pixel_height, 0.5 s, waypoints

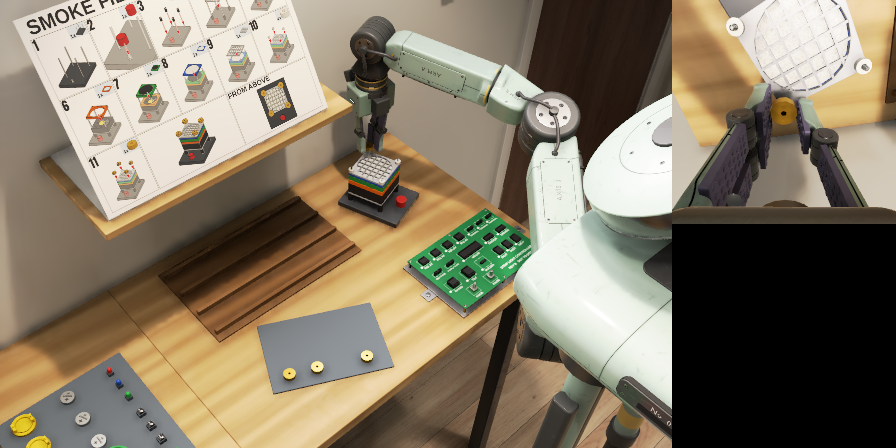R 75 1041 1261, 0 100 0, -86 0 -51, 20. Base. Camera 1164, 0 71 70, 100 -1 0

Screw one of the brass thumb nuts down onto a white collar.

R367140123501620500492 B500500500
